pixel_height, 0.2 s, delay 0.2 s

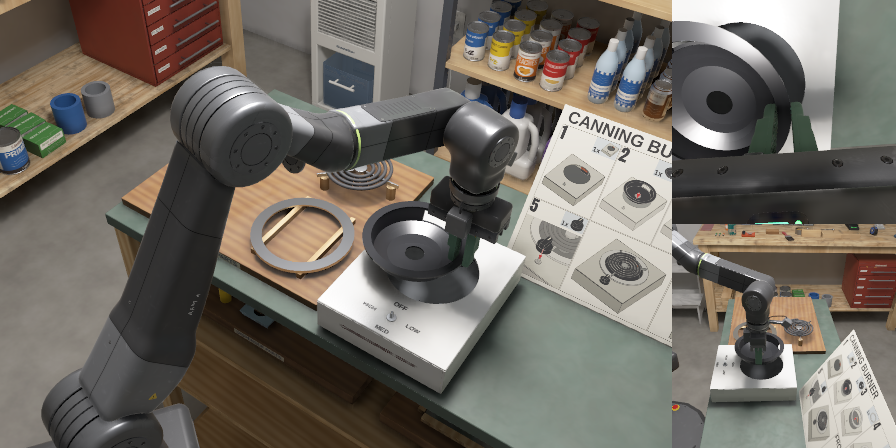R 202 825 787, 0 100 0, 82 0 -57, 14. Base. Camera 964, 1 70 72, 100 -1 0

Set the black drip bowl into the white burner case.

R478275101500499500486 B500500500
